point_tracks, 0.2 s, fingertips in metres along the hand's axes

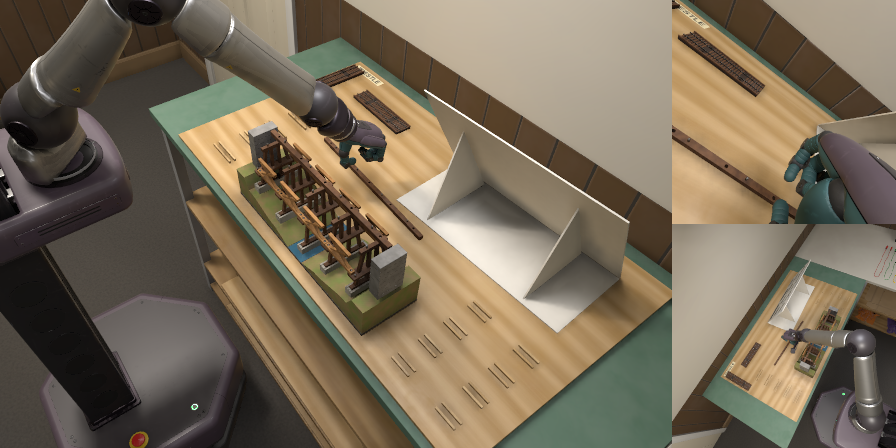R 52 -131 1180, 0 66 75, 84 -40 36, 10, tips 18 29 106, 17 65 108, 6 44 74, -10 40 66, -21 39 59. Base. Camera 861, 0 -67 -74
0: (361.6, 116.9, 1.090)
1: (353.5, 164.4, 1.175)
2: (365.2, 159.3, 1.186)
3 thumb: (0.018, 0.029, 0.106)
4 index: (0.017, 0.065, 0.108)
5 middle: (0.006, 0.044, 0.074)
6 ring: (-0.010, 0.040, 0.066)
7 little: (-0.021, 0.039, 0.059)
base: (0.000, 0.000, 0.000)

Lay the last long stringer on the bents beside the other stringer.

0: (366.9, 128.6, 1.122)
1: (358.8, 174.3, 1.206)
2: (370.3, 169.2, 1.217)
4 index: (0.017, 0.065, 0.107)
